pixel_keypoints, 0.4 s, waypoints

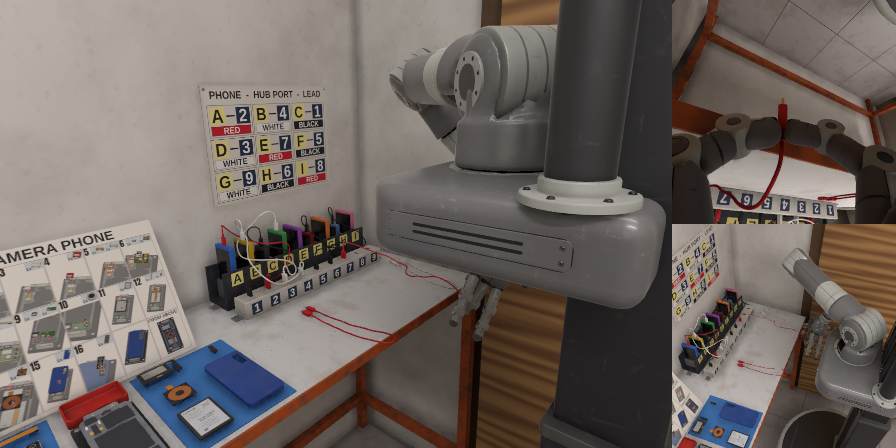R 320 207 1050, -43 81 40, -27 31 -91, 1, tips 0 -15 157, 30 126 155, 0 10 159, -30 126 155. Base. Camera 1267, -4 -96 -27

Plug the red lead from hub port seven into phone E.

R637496481610552482609555488t500512493i500500500m500480487r500500500 B500500500
